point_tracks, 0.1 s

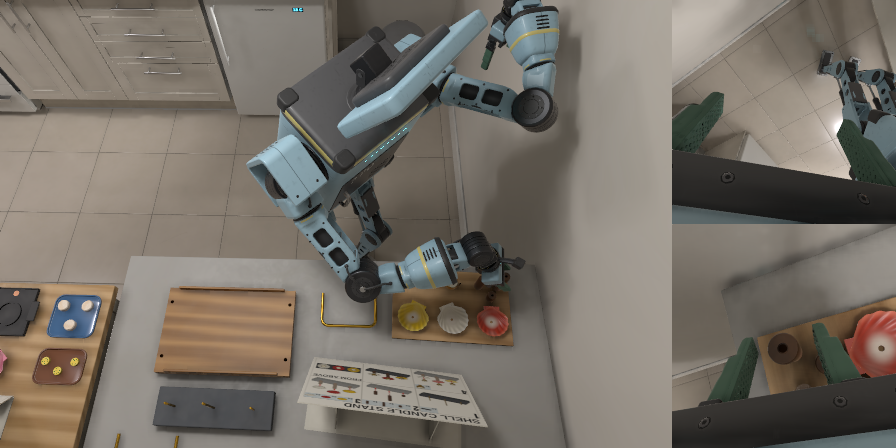R 491 155 1350, 60 43 67, -15 88 -44, 54. L 475 -496 1367, 1 45 89, -73 62 -30, 110. Base. Camera 1378, -2 -45 -89
0: (488.9, 261.0, 1.269)
1: (504.7, 265.0, 1.366)
2: (505.0, 288.9, 1.333)
10: (510.7, 19.2, 1.260)
11: (483.2, 64.9, 1.347)
12: (510.9, 42.4, 1.386)
base: (0.000, 0.000, 0.000)

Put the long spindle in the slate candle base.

0: (488.1, 261.8, 1.273)
1: (503.9, 265.7, 1.370)
2: (504.2, 289.5, 1.337)
10: (510.7, 19.2, 1.260)
11: (483.2, 64.9, 1.348)
12: (510.9, 42.4, 1.387)
